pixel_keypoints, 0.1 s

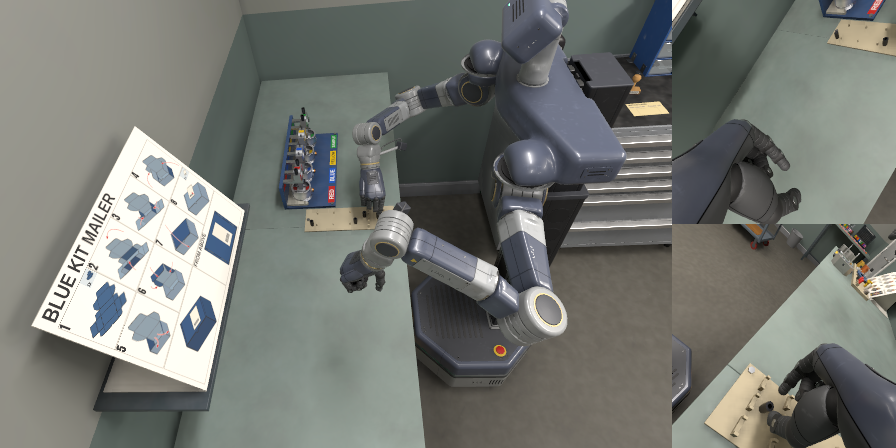R 134 -53 1355, 9 63 77, 7 77 -64, 11, tips 15 29 124, 15 65 125, 6 44 74, -9 41 66, -21 40 59. L 78 138 963, 32 69 65, 84 11 -53, 12, tips 15 -27 124, 15 -65 125, 7 -43 74, -10 -40 66, -22 -39 60. Base. Camera 1074, -9 -63 -77

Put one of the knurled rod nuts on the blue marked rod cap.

R540435502t500500500i500500500m500500501r500500499l500500500 L518538500538591502528587498t500500500i499500500m500500500r500500500l500500500
